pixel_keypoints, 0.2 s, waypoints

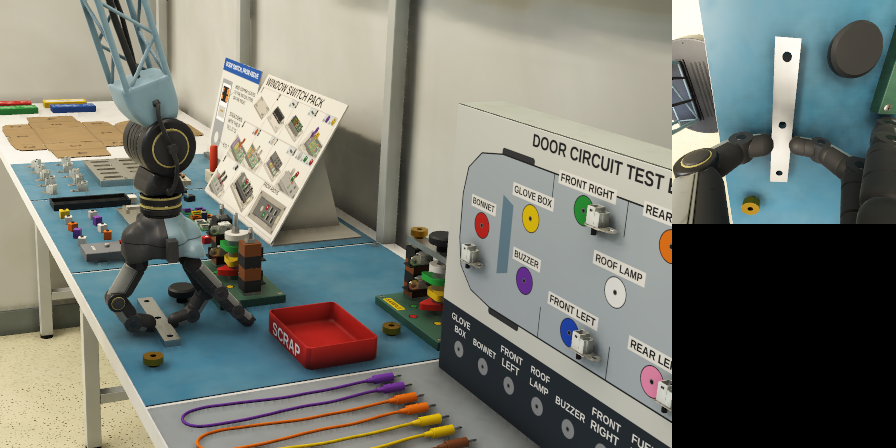R -254 152 1426, -3 96 29, 91 -10 40, 18, tips 0 -25 157, 30 119 162, 0 16 158, -30 119 162. Base. Camera 564, 4 -96 -28

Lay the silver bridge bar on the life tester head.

R326536500321653502336650498t500513494i500493505m500479488r500493505 B500500500
